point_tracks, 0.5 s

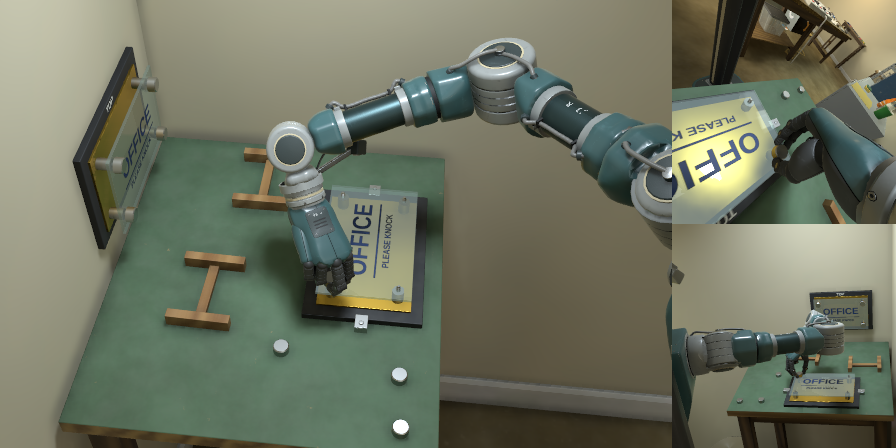R -6 83 1304, -1 68 73, 46 65 -60, 17, tips 15 28 124, 25 59 125, 7 60 125, -10 40 61, -21 40 55. Base. Camera 1919, 1 -68 -73
0: (331.0, 224.1, 1.216)
1: (325.5, 268.3, 1.315)
2: (336.2, 284.7, 1.293)
3: (0.015, 0.028, 0.124)
4: (0.025, 0.059, 0.125)
5: (0.007, 0.060, 0.125)
6: (-0.010, 0.040, 0.061)
7: (-0.021, 0.040, 0.055)
base: (0.000, 0.000, 0.000)

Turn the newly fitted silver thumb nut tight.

0: (331.0, 223.1, 1.217)
1: (334.7, 271.1, 1.311)
2: (327.2, 280.2, 1.298)
3: (0.017, 0.044, 0.120)
4: (0.022, 0.048, 0.122)
5: (0.006, 0.050, 0.121)
6: (-0.010, 0.041, 0.057)
7: (-0.021, 0.041, 0.052)
